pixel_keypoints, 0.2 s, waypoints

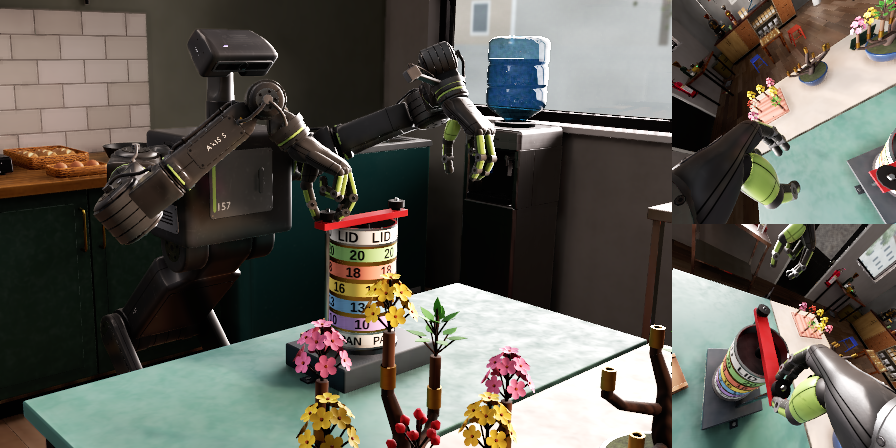R -15 -20 1383, -1 97 23, 100 0 4, 21, tips 14 29 124, 24 65 125, 5 65 125, -10 40 59, -21 40 54. L 242 -102 1513, -11 97 23, -72 -24 66, 46, tips 15 -16 124, 24 -77 125, 6 -77 125, -10 -40 66, -22 -39 60. Base. Camera 587, 1 -98 -22

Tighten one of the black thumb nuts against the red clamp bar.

R492379499484480503498482496t504527490i498488496m500486494r500501498l500501499 L634325500610414501640424499t500500500i500500500m500500500r500500500l501500500 B500500500
